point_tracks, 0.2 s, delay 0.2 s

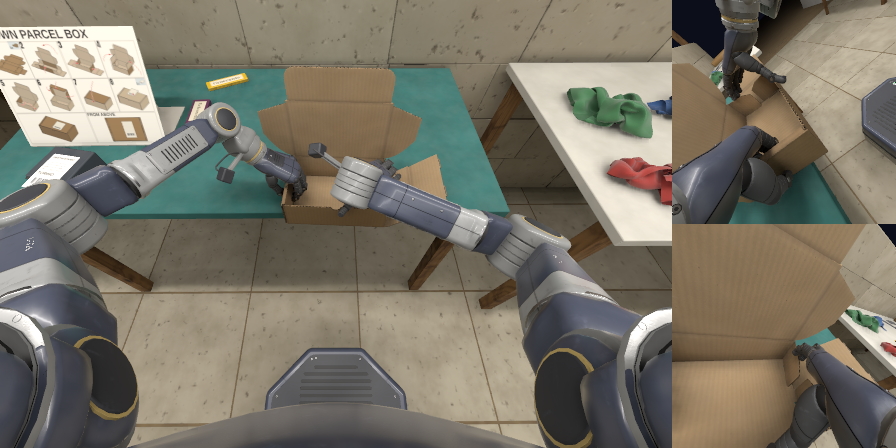R 62 -77 663, -14 37 92, 62 -69 37, 96, tips 15 -37 105, 21 130 107, 3 130 108, -13 130 104, -31 125 83. L -125 -73 706, -1 52 85, -100 -4 1, 4, tips 15 -42 121, 21 -61 124, 4 -61 124, -12 -62 121, -28 -61 109. Base. Head 0 58. Camera 1368, 0 -53 -85
0: (373.4, 163.7, 0.552)
1: (346.0, 207.7, 0.641)
2: (373.6, 176.9, 0.684)
3: (0.015, -0.037, 0.105)
4: (0.021, 0.130, 0.107)
5: (0.003, 0.130, 0.108)
6: (-0.013, 0.130, 0.104)
7: (-0.031, 0.125, 0.083)
10: (279.8, 161.9, 0.604)
11: (282.7, 194.7, 0.706)
12: (291.9, 195.1, 0.706)
13: (0.015, -0.042, 0.121)
14: (0.021, -0.061, 0.124)
15: (0.004, -0.061, 0.124)
16: (-0.012, -0.062, 0.121)
17: (-0.028, -0.061, 0.109)
base: (0.000, 0.000, 0.000)
head: (0.000, 1.011)

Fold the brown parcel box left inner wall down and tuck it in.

0: (373.2, 165.2, 0.559)
1: (345.5, 209.2, 0.645)
2: (372.9, 179.4, 0.691)
3: (0.016, -0.037, 0.106)
5: (0.002, 0.122, 0.113)
6: (-0.013, 0.131, 0.104)
10: (277.0, 161.3, 0.603)
11: (281.5, 194.2, 0.705)
12: (289.1, 194.5, 0.705)
13: (0.017, -0.059, 0.114)
14: (0.020, -0.043, 0.118)
15: (0.004, -0.052, 0.121)
16: (-0.012, -0.060, 0.120)
17: (-0.027, -0.059, 0.109)
base: (0.000, 0.000, 0.001)
head: (-0.002, 1.010)
